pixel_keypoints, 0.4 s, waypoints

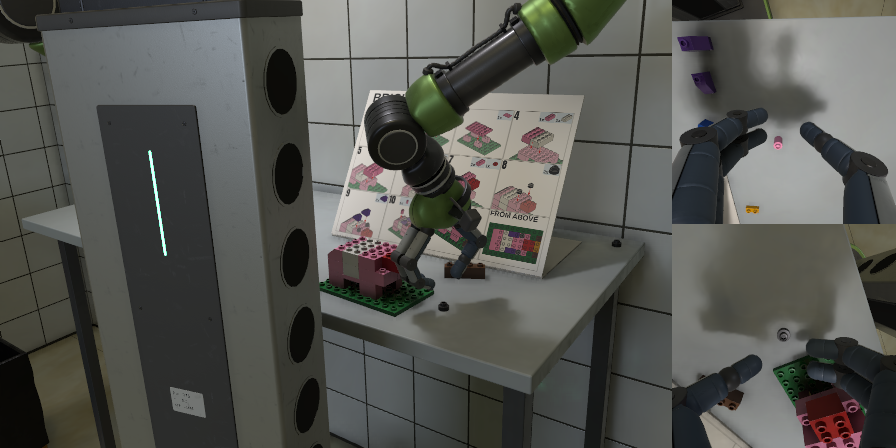R 149 83 875, 6 95 31, -89 19 -42, 38, tips 0 -28 130, 12 27 131, -12 28 131. L -208 -43 1144, 5 95 31, -71 -19 68, 32, tips 0 25 146, 12 -24 147, -12 -24 147. Base. Camera 1138, -6 -95 -31

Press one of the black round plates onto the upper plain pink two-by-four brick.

R604497510616609506591620513t500508500i500492500m500492500 L381368500380461500396467500t500500500i500500501m500500500
